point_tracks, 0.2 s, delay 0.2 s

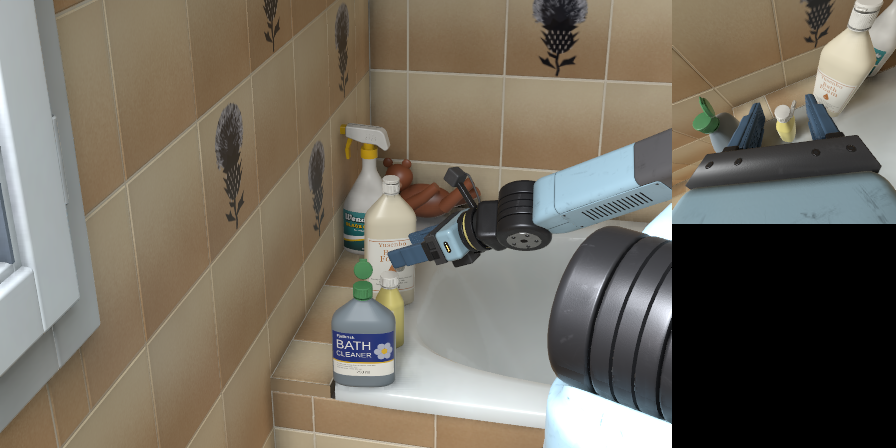R 116 41 1628, -72 24 65, 54 -41 74, 58. Camera 909, -3 -91 -42
0: (467.3, 231.1, 1.550)
1: (395.1, 258.7, 1.600)
2: (418.6, 238.1, 1.657)

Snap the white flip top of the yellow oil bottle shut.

0: (452.0, 249.8, 1.577)
1: (384.1, 274.4, 1.632)
2: (401.9, 258.3, 1.676)
